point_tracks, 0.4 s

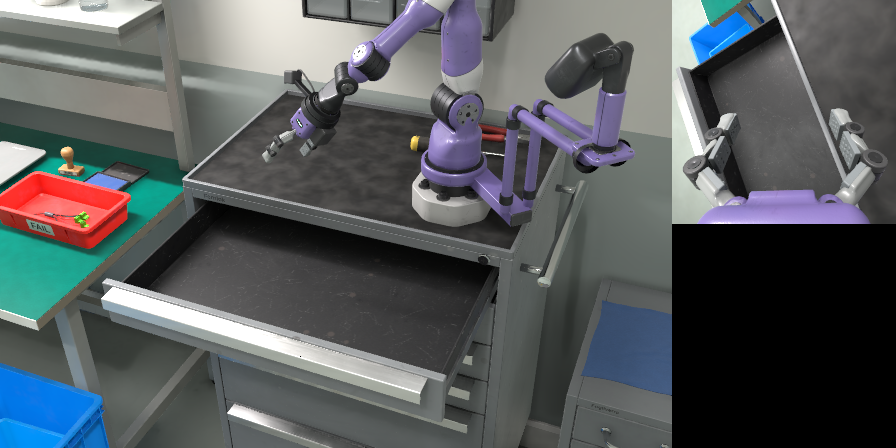R -92 -123 1495, -52 56 64, 68 -18 72, 82. Camera 963, -4 -83 -56
0: (318.0, 112.5, 1.418)
1: (263.5, 159.0, 1.458)
2: (303.9, 152.2, 1.531)

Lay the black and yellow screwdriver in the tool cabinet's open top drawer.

0: (309.9, 110.0, 1.454)
1: (262.9, 138.8, 1.538)
2: (314.2, 146.1, 1.573)
